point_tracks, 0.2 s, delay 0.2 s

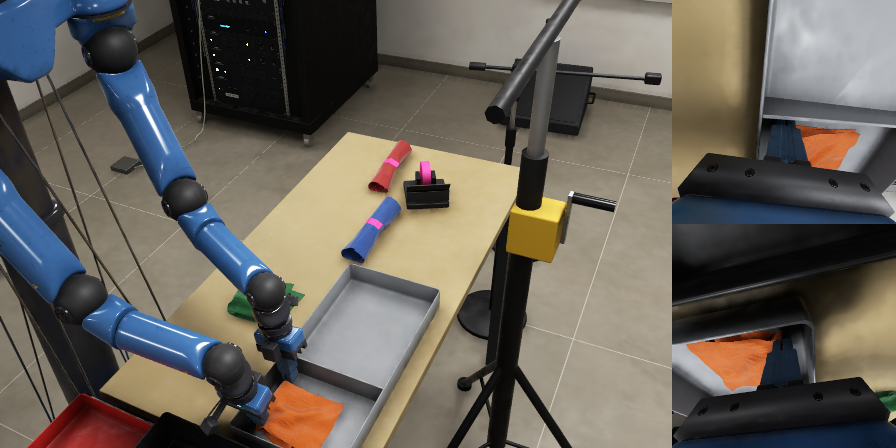R -152 386 1387, 20 62 76, -88 -23 42, 2. L -98 320 1472, 18 84 51, 86 12 -50, 2. Base. Camera 1165, -6 -80 -60
0: (241.3, 389.5, 1.296)
1: (264.0, 417.3, 1.382)
2: (254.9, 413.5, 1.392)
10: (276.7, 330.4, 1.411)
11: (293.3, 374.6, 1.466)
12: (284.9, 372.3, 1.477)
base: (0.000, 0.000, 0.000)

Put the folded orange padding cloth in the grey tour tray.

0: (242.1, 390.2, 1.296)
1: (262.5, 417.2, 1.385)
2: (254.2, 413.5, 1.393)
10: (277.4, 330.8, 1.410)
11: (292.0, 374.6, 1.468)
12: (284.2, 372.2, 1.478)
